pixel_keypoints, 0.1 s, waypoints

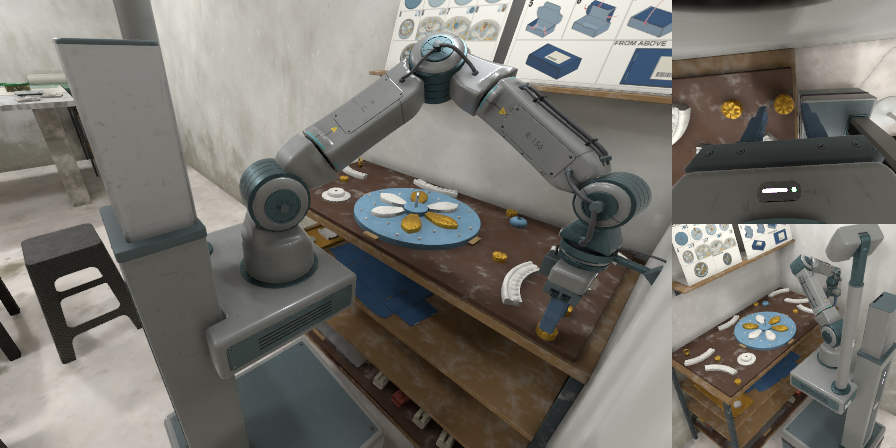R 380 162 552, -2 87 48, -75 30 -58, 48. Base. Camera 458, 2 -87 -49

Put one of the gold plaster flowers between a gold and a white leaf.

R735572526 B500500500
